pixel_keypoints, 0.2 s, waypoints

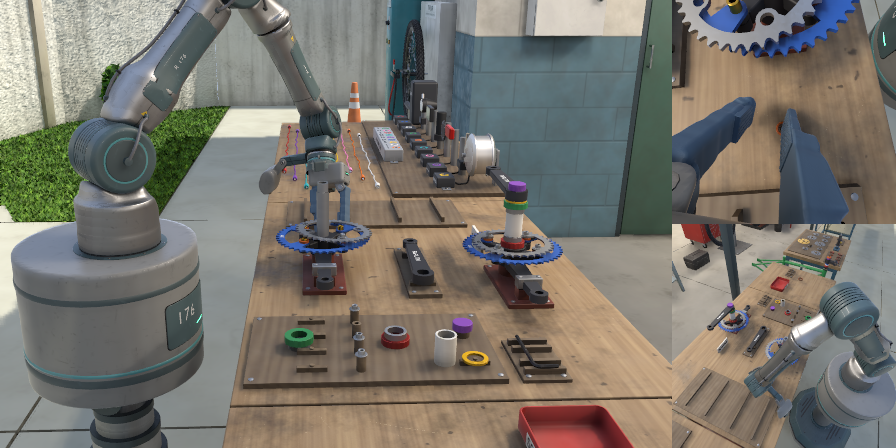R -29 17 1536, 2 98 -22, -93 10 34, 36. Base. Camera 513, 0 -95 -32

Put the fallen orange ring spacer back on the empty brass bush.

R468429504485505509461511504 B500500500
